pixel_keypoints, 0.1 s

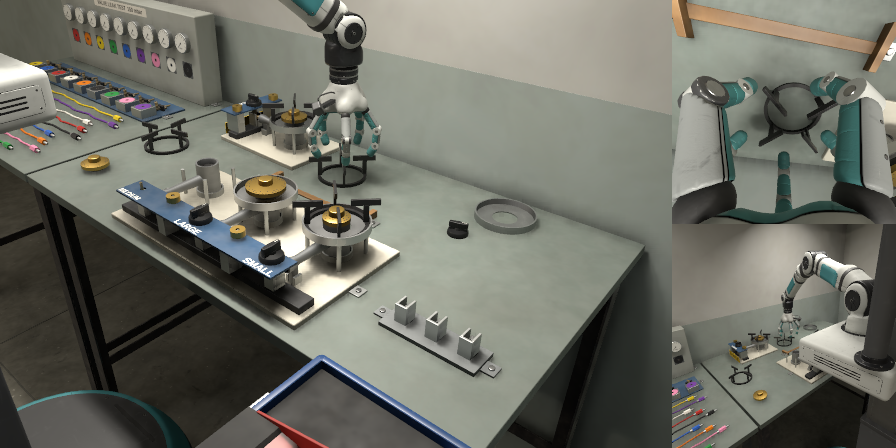R 16 -167 1289, 0 86 51, -7 -51 86, 104, tips 0 -60 147, 56 -18 147, 35 48 147, -35 48 147, -57 -18 146. Base. Camera 589, 0 -86 -51

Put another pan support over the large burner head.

R507323510509420507504384511t500500500i501500500m500500500r500500500l500500500 B500500500
